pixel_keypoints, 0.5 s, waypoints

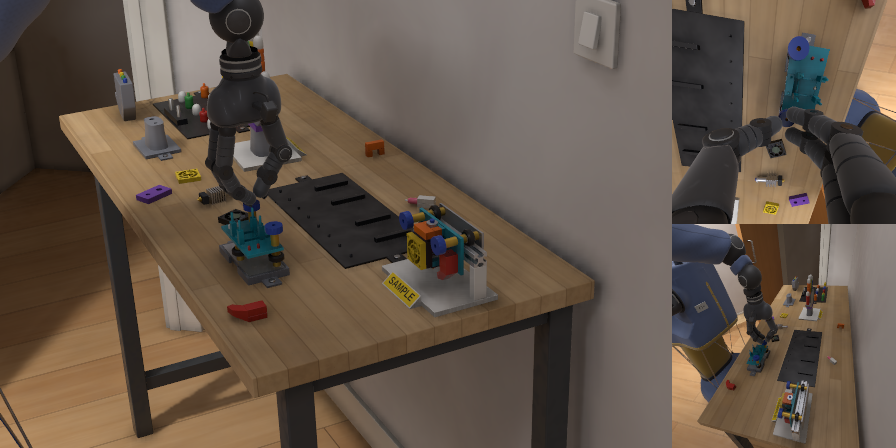R -126 -55 1683, 5 90 43, -87 25 -42, 4, tips 0 -14 176, 15 12 178, -15 13 178. Base. Camera 759, -5 -90 -42

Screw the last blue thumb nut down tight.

R409338499426450494407450504t500500500i500500500m500500500 B500500500
